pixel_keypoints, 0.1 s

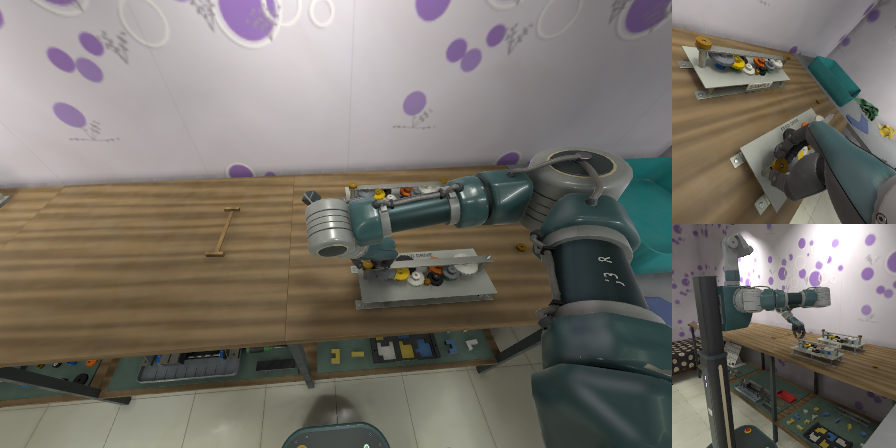R 71 87 566, 0 67 75, 86 -38 35, 17, tips 20 31 124, 24 63 126, 5 64 125, -10 43 56, -22 42 51. Base. Camera 591, 0 -67 -74

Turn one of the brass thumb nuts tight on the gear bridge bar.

R536503499523562497538550501t500497500i500502500m500502500r500500500l500500500
